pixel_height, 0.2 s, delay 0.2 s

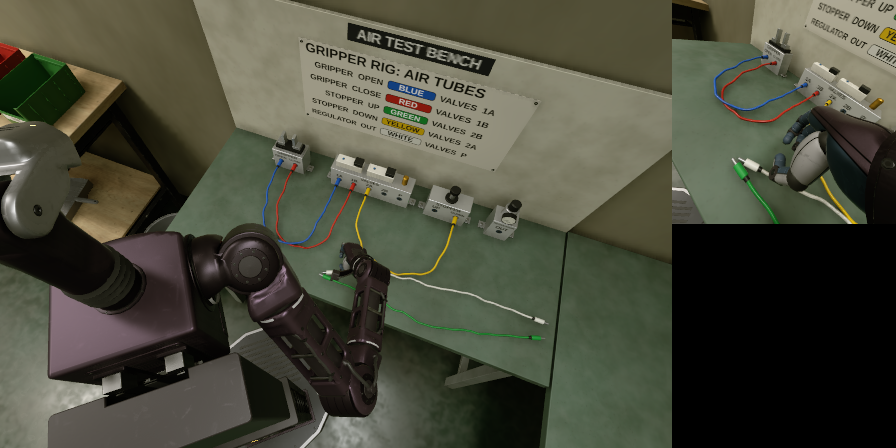R 19 961 383, -34 94 0, 1 0 100, 8, tips 15 25 90, 15 54 91, 5 37 62, -9 34 56, -18 33 50. Base. Camera 1046, 1 89 46, 100 -1 0

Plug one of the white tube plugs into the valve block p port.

R340262070499499500500t500499500i500500500m500500500r500500499l500500500 B500500500
